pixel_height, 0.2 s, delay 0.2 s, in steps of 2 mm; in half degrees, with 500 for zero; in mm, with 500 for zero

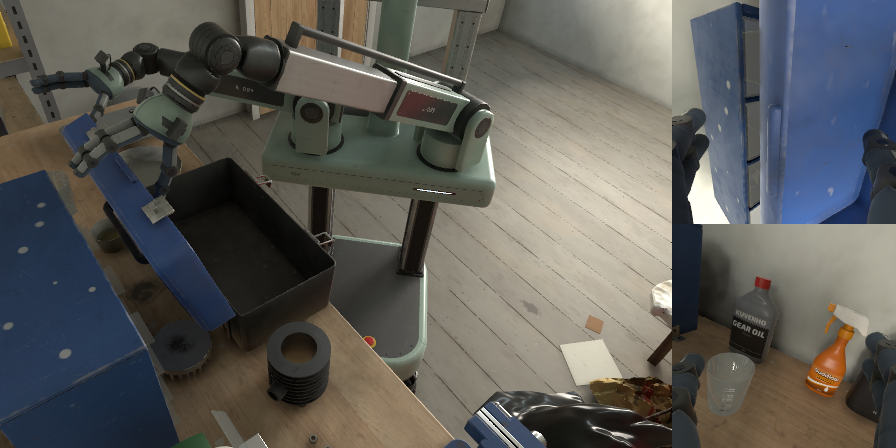R -567 629 1008, -55 7 -83, -80 -33 50, 126, tips 0 -75 146, 12 74 147, -12 74 147. L -298 518 625, -57 69 -44, 54 72 42, 126, tips 0 75 146, 12 -71 147, -12 -71 147. Camera 1708, 4 69 72, 100 -6 0

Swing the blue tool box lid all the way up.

R062104540500500500500 L179135618512500483500t500500499i500497500m500497500
